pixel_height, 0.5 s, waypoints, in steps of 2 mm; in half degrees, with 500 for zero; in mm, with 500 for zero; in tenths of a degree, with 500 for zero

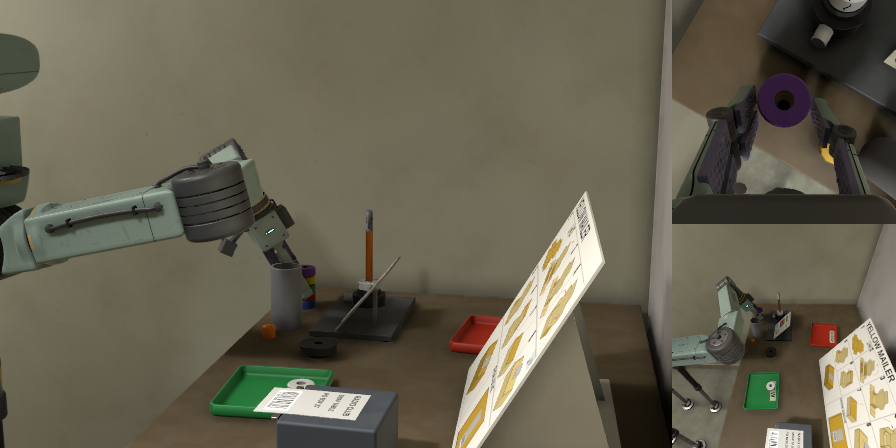R -65 451 1758, 48 87 14, 29 0 -96, 50. Base. Camera 1313, 0 19 98, 100 0 0

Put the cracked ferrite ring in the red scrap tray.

R307239472500504500503
